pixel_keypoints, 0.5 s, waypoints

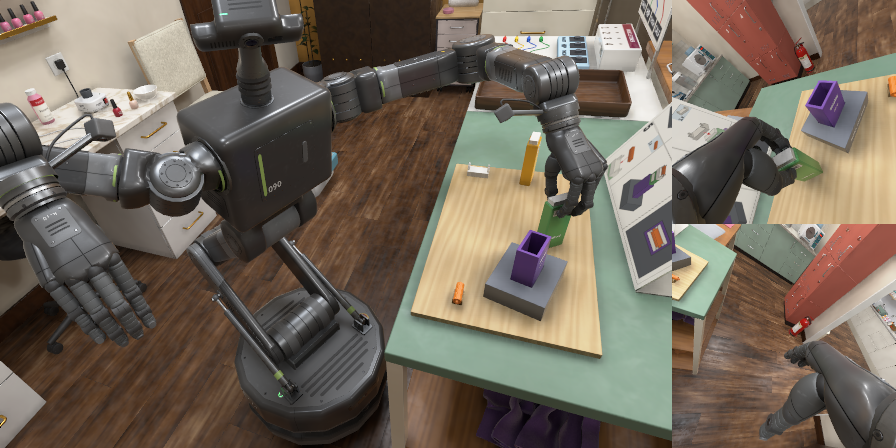R -265 92 523, 12 76 64, 70 39 -59, 96, tips 15 -12 123, 21 106 124, 4 106 125, -13 107 122, -28 104 102. L 411 -34 770, 11 76 64, -32 -58 75, 19, tips 15 -28 124, 24 -61 126, 7 -63 125, -10 -40 63, -21 -39 57. Base. Camera 1466, -11 -76 -64

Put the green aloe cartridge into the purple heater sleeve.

R239499500 L744358468721444464731454478t503477492i498513496m499510496r500500495l500500496 B500500500
